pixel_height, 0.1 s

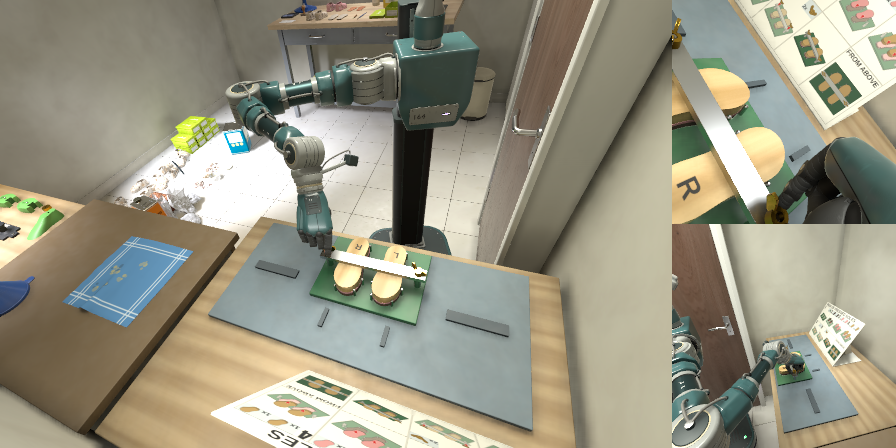R -87 558 499, -1 100 1, 12 1 -99, 7, tips 15 34 124, 15 67 126, 6 44 64, -10 42 57, -22 41 52. Base. Camera 647, -8 70 71, 99 12 0

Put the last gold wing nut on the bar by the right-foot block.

R326243089500500500511t500489500i500507499m500501503r500500502l501498502 B500500500
